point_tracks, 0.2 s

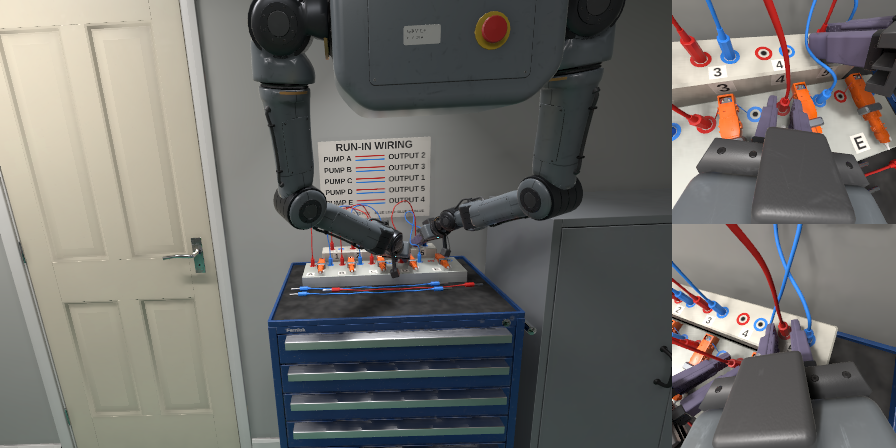R 302 64 1250, -35 39 85, 89 -15 43, 21. L 227 119 1188, 35 36 87, 92 5 -39, 21. Base. Camera 463, -5 -97 -23
0: (436.2, 228.1, 1.147)
1: (412.2, 241.4, 1.241)
2: (421.0, 239.5, 1.259)
10: (393.0, 246.5, 1.084)
11: (405.6, 257.3, 1.180)
12: (393.9, 256.3, 1.196)
base: (0.000, 0.000, 0.000)

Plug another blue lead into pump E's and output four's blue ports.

0: (438.4, 228.5, 1.138)
1: (413.5, 242.2, 1.230)
2: (423.6, 240.0, 1.250)
10: (392.7, 246.2, 1.080)
11: (406.2, 257.2, 1.175)
12: (392.8, 256.1, 1.193)
